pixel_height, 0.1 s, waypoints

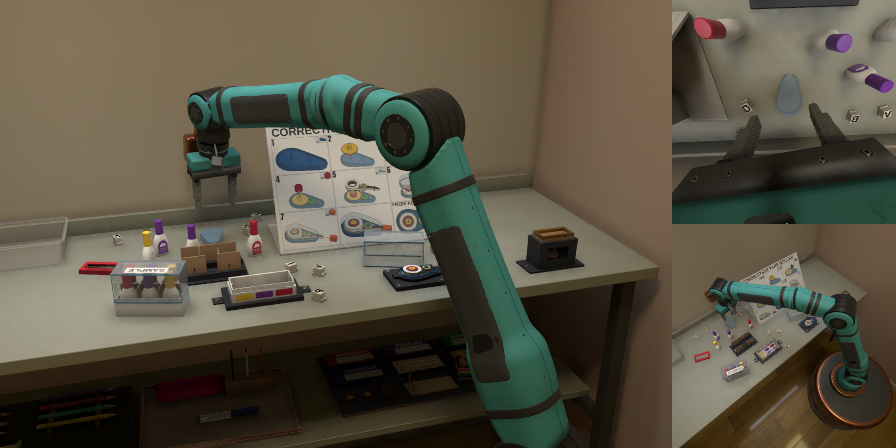R -281 561 1531, -6 99 11, -89 0 -45, 68. Camera 661, 0 37 93, 100 1 0

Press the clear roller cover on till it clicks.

R209207079501508501500
